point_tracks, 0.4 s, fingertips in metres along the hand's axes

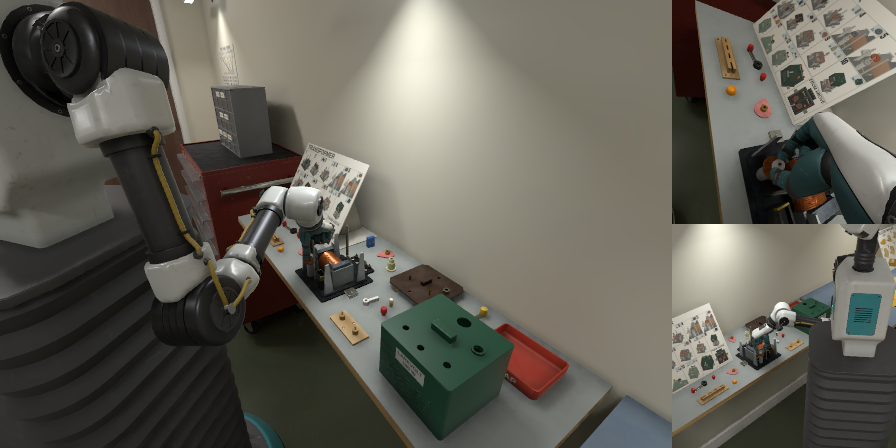R -73 81 862, -6 88 46, 19 -45 87, 3, tips 16 34 124, 16 58 125, 6 45 63, -10 43 56, -22 42 51. Base. Camera 1333, -3 -90 -44
0: (309.5, 213.3, 0.806)
1: (307.5, 254.6, 0.852)
2: (309.8, 250.2, 0.872)
3 thumb: (0.016, 0.034, 0.124)
4 index: (0.016, 0.058, 0.125)
5 middle: (0.006, 0.045, 0.063)
6 ring: (-0.010, 0.043, 0.056)
7 little: (-0.022, 0.042, 0.051)
base: (0.000, 0.000, 0.000)

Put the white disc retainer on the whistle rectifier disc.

0: (309.7, 217.0, 0.811)
1: (307.9, 257.6, 0.858)
2: (309.8, 253.7, 0.875)
3 thumb: (0.018, 0.047, 0.120)
4 index: (0.018, 0.046, 0.121)
5 middle: (0.006, 0.044, 0.063)
7 little: (-0.021, 0.042, 0.051)
